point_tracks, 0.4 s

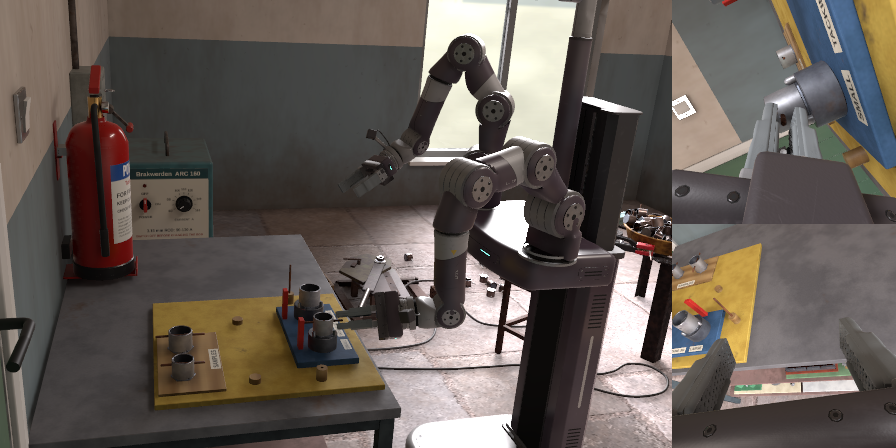R 41 -95 1901, -78 58 -22, -37 -16 91, 94. L 12 201 1492, -99 10 2, 9 96 -26, 14. Base. Camera 760, 5 -94 -33
0: (384.9, 162.1, 1.928)
1: (359.1, 190.0, 1.849)
2: (342.2, 185.2, 1.953)
10: (398.1, 313.4, 1.490)
11: (341.7, 327.2, 1.488)
12: (340.2, 311.2, 1.497)
base: (0.000, 0.000, 0.000)

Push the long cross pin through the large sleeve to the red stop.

0: (385.0, 162.0, 1.928)
1: (359.1, 190.0, 1.849)
2: (342.3, 185.1, 1.954)
10: (406.6, 311.9, 1.495)
11: (350.5, 325.6, 1.494)
12: (348.9, 309.7, 1.502)
